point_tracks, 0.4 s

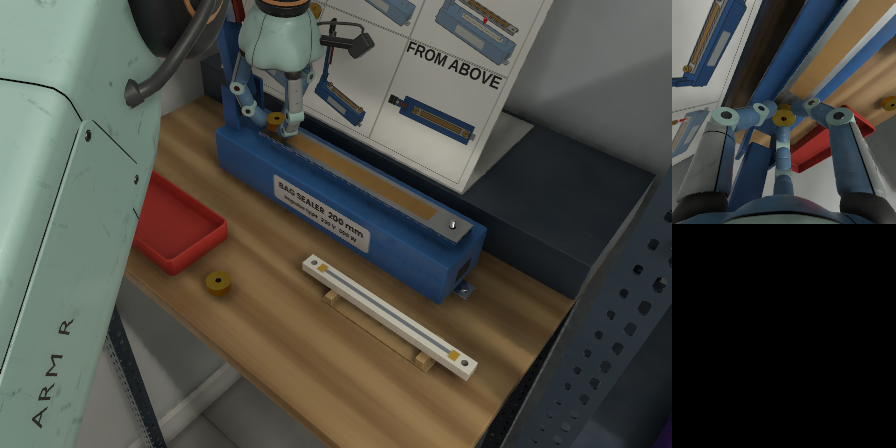R -71 -132 731, -10 68 73, -59 55 -60, 21, tips 0 -18 146, 15 9 145, -18 9 146. Base. Camera 517, 4 -72 -70
0: (280.8, 28.6, 0.644)
1: (288.2, 110.1, 0.743)
2: (266.8, 124.7, 0.719)
3: (0.000, -0.018, 0.146)
4: (0.015, 0.009, 0.145)
5: (-0.018, 0.009, 0.146)
base: (0.000, 0.000, 0.000)

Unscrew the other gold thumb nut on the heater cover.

0: (278.8, 28.0, 0.643)
1: (282.7, 107.8, 0.744)
2: (267.6, 125.8, 0.716)
3: (0.000, -0.020, 0.146)
4: (0.017, 0.010, 0.145)
5: (-0.020, 0.010, 0.147)
